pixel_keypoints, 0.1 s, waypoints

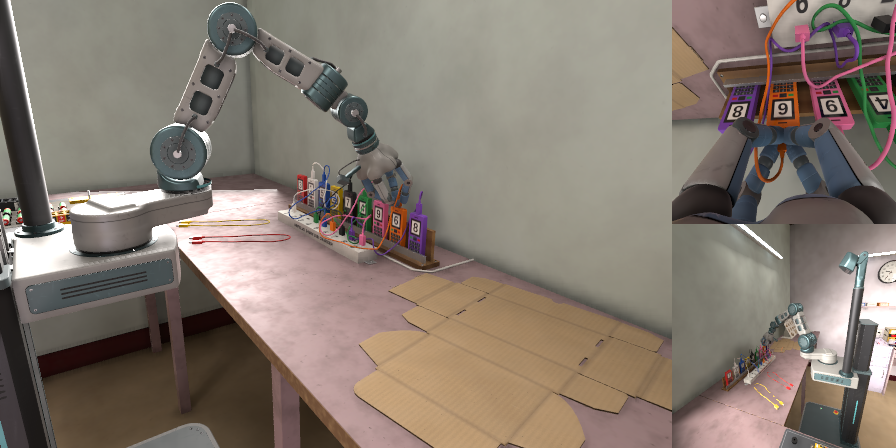R 150 -61 1113, 46 74 48, 21 -62 76, 3, tips 0 -8 154, 7 0 154, 0 14 156, -18 0 158. Base. Camera 416, 1 -95 -30

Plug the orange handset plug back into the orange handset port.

R537411502555472504556466499t500527478i460500461m500454458r551500453 B500500500
